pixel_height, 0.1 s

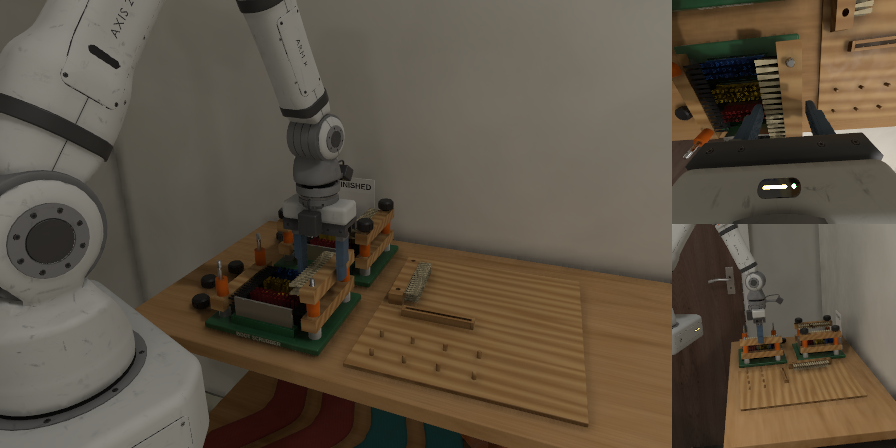R -32 383 744, 1 100 0, 91 -1 -40, 62. Camera 491, -1 38 93, 100 2 0

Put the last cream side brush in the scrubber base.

R321262118500500500500
